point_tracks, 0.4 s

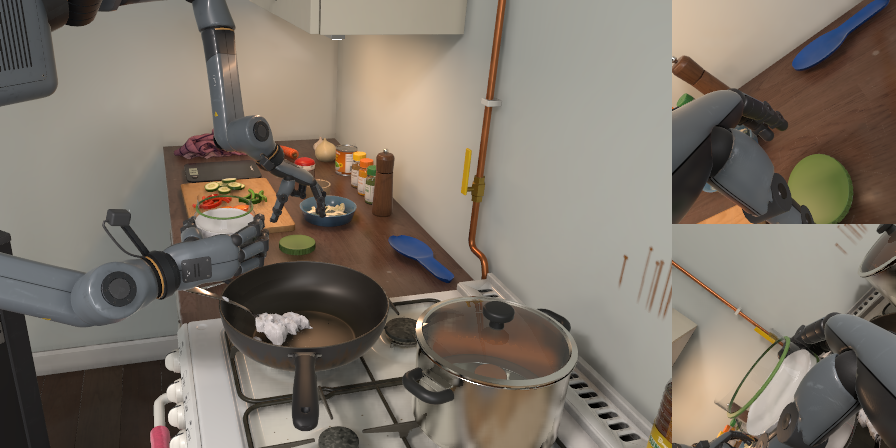R -161 2 953, 10 -40 91, 99 7 -8, 83, tips 16 -9 122, 28 92 125, 6 90 125, -17 91 121. L -85 -24 1444, -2 92 40, -90 15 -41, 96, tips 17 13 122, 29 -101 125, 6 -102 126, -13 -42 60. Camera 627, 3 -92 -40
0: (205.4, 260.4, 0.844)
1: (195.0, 221.8, 0.957)
2: (262.0, 226.5, 0.949)
3: (0.016, -0.009, 0.122)
4: (0.028, 0.092, 0.125)
5: (0.006, 0.090, 0.125)
6: (-0.017, 0.091, 0.121)
10: (297.9, 162.3, 1.396)
11: (274.0, 216.2, 1.420)
12: (320.8, 208.7, 1.467)
13: (0.017, 0.013, 0.122)
14: (0.029, -0.101, 0.125)
15: (0.006, -0.102, 0.126)
16: (-0.013, -0.042, 0.060)

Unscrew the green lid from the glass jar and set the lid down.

0: (206.1, 259.8, 0.844)
1: (200.4, 221.7, 0.957)
2: (257.8, 225.8, 0.950)
3: (0.016, 0.007, 0.124)
4: (0.030, 0.077, 0.125)
5: (0.005, 0.075, 0.124)
6: (-0.019, 0.087, 0.122)
10: (298.4, 162.2, 1.397)
11: (274.5, 216.1, 1.421)
12: (321.3, 208.7, 1.468)
14: (0.029, -0.106, 0.123)
15: (0.006, -0.104, 0.125)
16: (-0.013, -0.040, 0.066)
